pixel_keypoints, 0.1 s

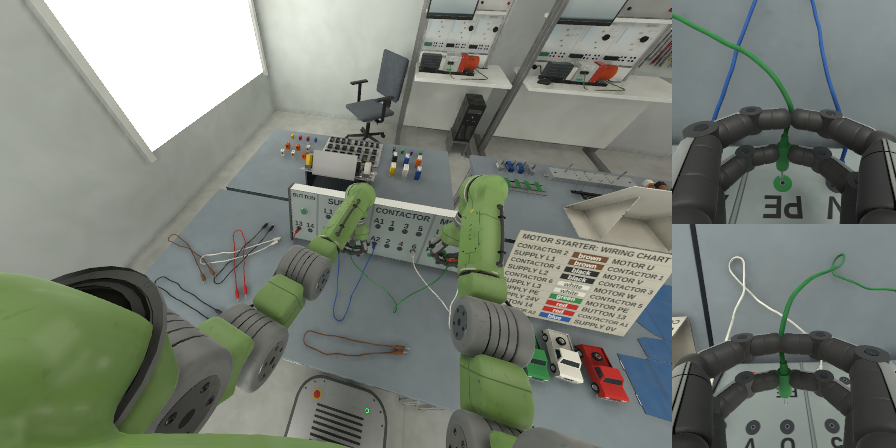R 335 115 691, -4 76 65, -97 -19 16, 0, tips 18 -7 129, 18 5 128, -18 11 131, -18 -11 131. L 63 104 850, -4 76 65, -97 -19 16, 0, tips 18 11 130, 18 -3 130, -18 -11 133, -18 11 133. Base. Head 14 50. Camera 1662, 0 -64 -77

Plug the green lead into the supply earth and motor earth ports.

R622512502t500507496i500490494m500482490r500518490 L519504501t500492495i500513491m500521486r500478487 B500500500
